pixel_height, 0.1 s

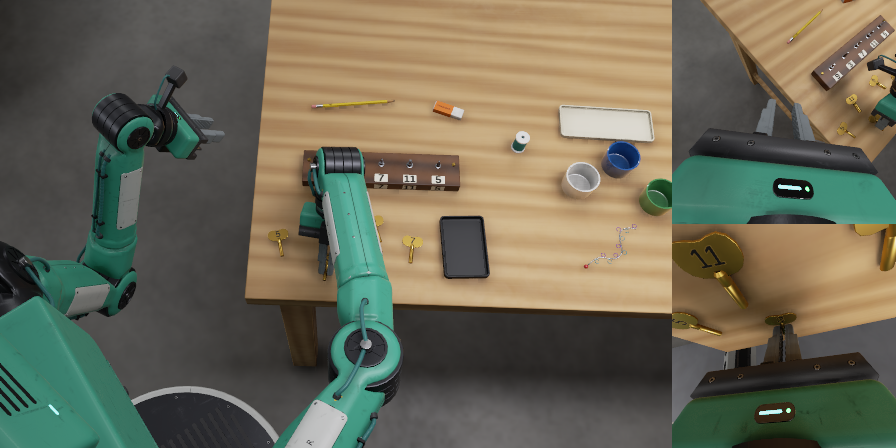R -6 1197 428, -10 81 -57, 98 0 -18, 5. L -215 1060 641, 50 76 41, 63 1 -78, 25. Camera 1212, 1 92 40, 100 -1 0

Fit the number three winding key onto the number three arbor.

R325265018501499500495 L210129152500500500500
